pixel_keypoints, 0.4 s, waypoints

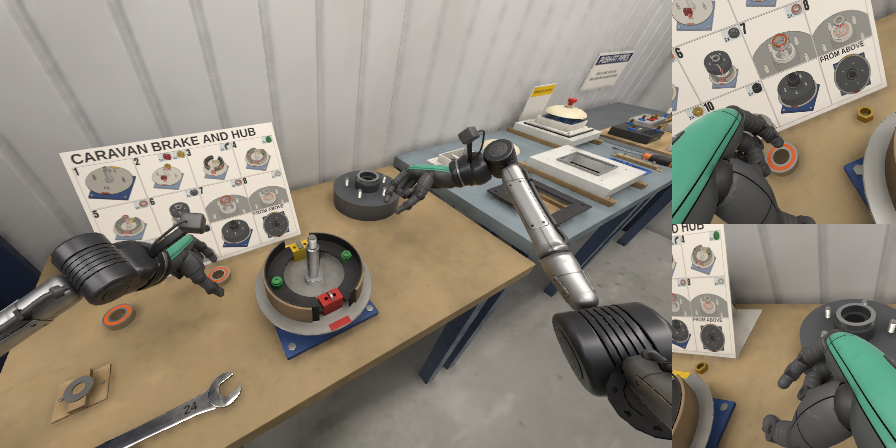R 134 -48 598, -66 73 20, -43 -58 69, 16, tips 15 25 124, 15 69 125, 6 43 74, -10 40 66, -21 39 60. L -235 95 503, 32 59 74, 45 59 -67, 51, tips 15 -2 124, 15 -92 125, 6 -44 74, -10 -40 66, -21 -39 60. Base. Head -8 32. Camera 491, 2 -77 -64

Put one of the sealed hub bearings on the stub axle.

R594407500562476496551460504t500500500i500499500m500500500r500500500l500500499 L309524606367579602360546589t500500500i500500499m500501499r500500500l499500499 B500500500
